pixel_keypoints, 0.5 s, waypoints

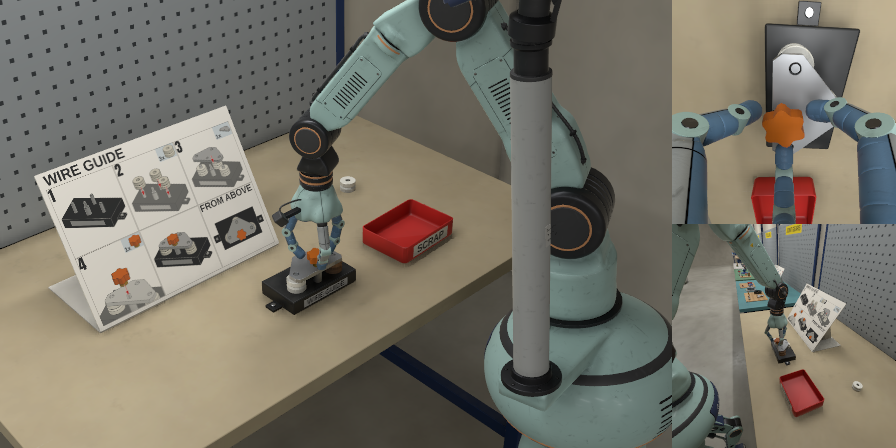R -35 55 1709, 0 85 53, -27 -51 82, 45, tips 0 -30 146, 27 15 146, -26 15 146. Base. Camera 1046, -1 -85 -53

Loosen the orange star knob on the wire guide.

R480460500469552506492534494t500502500i498499500m502499500
